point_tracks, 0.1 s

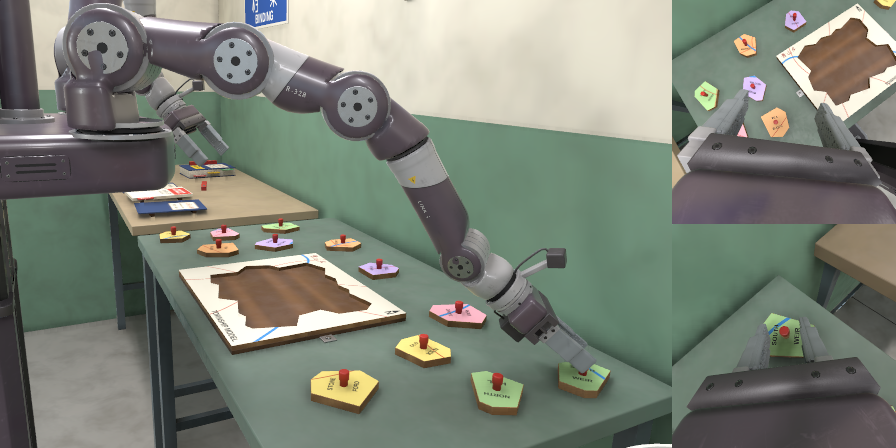R 360 191 843, 76 65 2, -18 24 -96, 43. L -293 -166 1340, 66 75 9, -29 36 -89, 94. Base. Camera 431, 2 -97 -25
0: (516.7, 299.3, 0.840)
1: (572.9, 342.5, 0.873)
2: (582.7, 361.6, 0.813)
10: (175.9, 113.5, 1.329)
11: (198.5, 158.7, 1.289)
12: (221.9, 146.8, 1.390)
base: (0.000, 0.000, 0.000)

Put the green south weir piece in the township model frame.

0: (522.3, 306.7, 0.842)
1: (579.5, 350.4, 0.869)
2: (588.1, 367.0, 0.818)
10: (175.9, 113.6, 1.329)
11: (198.5, 158.8, 1.289)
12: (221.9, 146.8, 1.390)
